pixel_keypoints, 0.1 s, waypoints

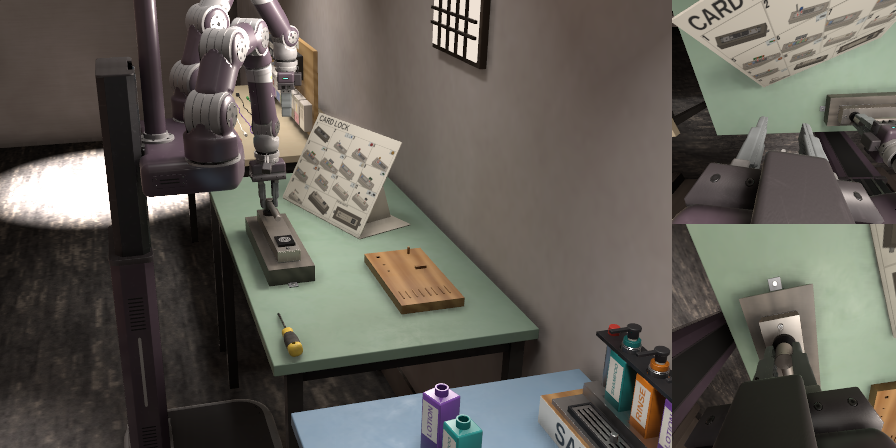R -190 -61 2350, 1 92 39, 97 -11 23, 24. L -149 -345 2520, 0 93 37, 3 37 -93, 46. Base. Camera 938, 0 -93 -38

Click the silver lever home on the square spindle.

R431409501429471502436469500 L449271500450333500450326500 B500500500
